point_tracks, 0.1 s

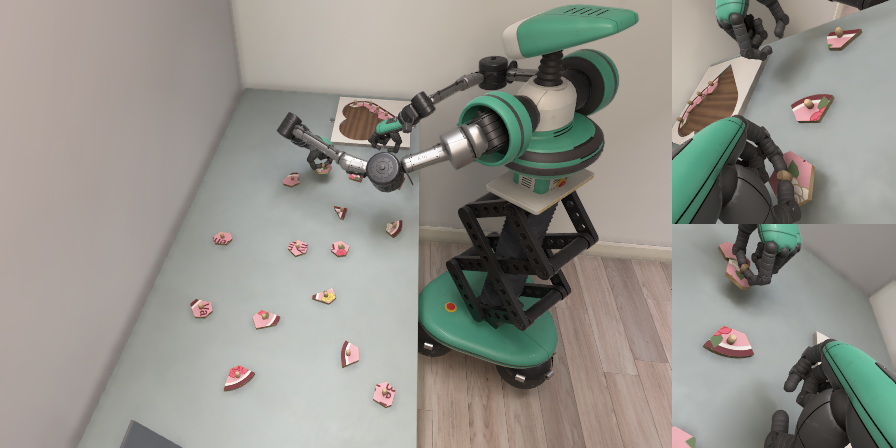R 161 -242 1745, -1 71 70, -93 -27 26, 10, tips 17 29 106, 18 65 108, 7 43 74, -10 40 66, -22 39 59. L -45 -186 1719, 0 71 71, -81 41 -41, 1, tips 18 -34 106, 19 -57 108, 7 -44 66, -10 -41 59, -22 -41 53. Base. Camera 1942, 0 -71 -70
0: (386.1, 119.9, 1.661)
1: (387.6, 151.6, 1.741)
2: (378.9, 149.5, 1.748)
3: (0.017, 0.029, 0.106)
4: (0.018, 0.065, 0.108)
5: (0.007, 0.043, 0.074)
6: (-0.010, 0.040, 0.066)
7: (-0.022, 0.039, 0.059)
10: (320.8, 136.3, 1.634)
11: (318.8, 167.6, 1.714)
12: (324.1, 165.2, 1.723)
13: (0.018, -0.034, 0.106)
14: (0.019, -0.057, 0.108)
15: (0.007, -0.044, 0.066)
16: (-0.010, -0.041, 0.059)
17: (-0.022, -0.041, 0.053)
base: (0.000, 0.000, 0.000)

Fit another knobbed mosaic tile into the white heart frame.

0: (386.2, 119.7, 1.662)
1: (387.6, 151.3, 1.742)
2: (379.0, 149.2, 1.750)
5: (0.007, 0.044, 0.073)
6: (-0.010, 0.041, 0.065)
7: (-0.022, 0.040, 0.059)
10: (320.9, 135.9, 1.635)
11: (319.0, 167.2, 1.716)
12: (324.0, 165.0, 1.724)
13: (0.018, -0.037, 0.104)
14: (0.019, -0.054, 0.107)
15: (0.007, -0.045, 0.067)
16: (-0.010, -0.042, 0.059)
17: (-0.021, -0.040, 0.054)
base: (0.008, -0.005, -0.052)
